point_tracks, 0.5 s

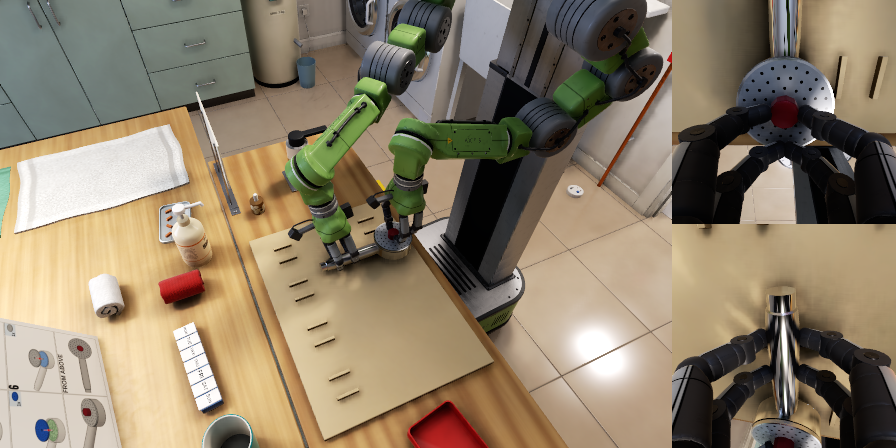R 17 75 991, 27 71 65, -37 -55 75, 21, tips 18 -19 146, 18 18 145, -18 18 146, -18 -17 146. L 150 12 1002, 2 66 75, -38 -69 62, 19, tips 18 17 146, 18 -17 145, -18 -3 146, -18 6 146. Camera 825, -2 -66 -75
0: (327.9, 218.3, 0.913)
1: (345.9, 261.4, 0.976)
2: (339.0, 250.5, 1.007)
3: (0.018, -0.019, 0.146)
4: (0.018, 0.018, 0.145)
5: (-0.018, 0.018, 0.146)
6: (-0.018, -0.017, 0.146)
10: (405.0, 191.0, 0.912)
11: (395.6, 222.3, 1.014)
12: (403.5, 234.0, 0.990)
13: (0.018, 0.017, 0.146)
14: (0.018, -0.017, 0.145)
15: (-0.018, -0.003, 0.146)
16: (-0.018, 0.006, 0.146)

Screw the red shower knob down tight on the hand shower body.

0: (328.0, 218.3, 0.913)
1: (344.6, 259.4, 0.981)
2: (340.2, 252.5, 1.001)
3: (0.018, 0.003, 0.136)
4: (0.017, -0.015, 0.127)
5: (-0.017, -0.014, 0.129)
6: (-0.017, 0.014, 0.130)
10: (405.8, 194.2, 0.906)
11: (400.5, 227.4, 1.004)
12: (399.9, 235.2, 0.988)
13: (0.018, -0.015, 0.126)
14: (0.018, 0.028, 0.115)
15: (-0.018, 0.041, 0.107)
16: (-0.018, -0.038, 0.108)
